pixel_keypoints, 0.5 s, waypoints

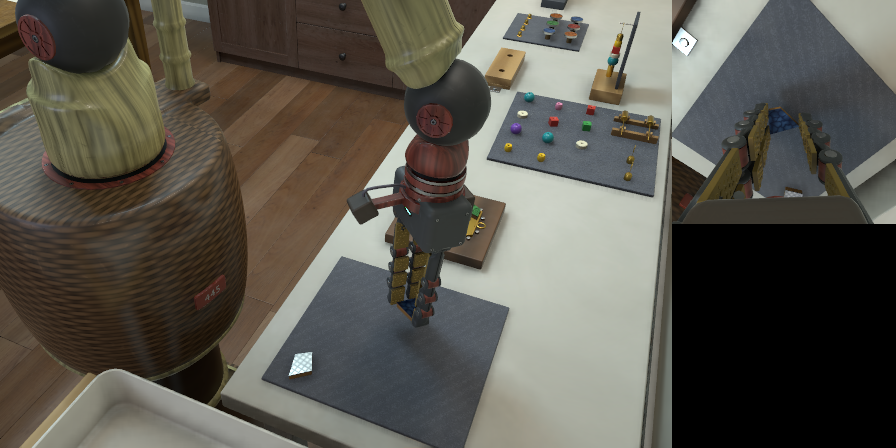R 97 95 786, -4 76 64, 34 62 -71, 32. Camera 640, 0 -77 -64

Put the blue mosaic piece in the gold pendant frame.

R628414619613501606609534615
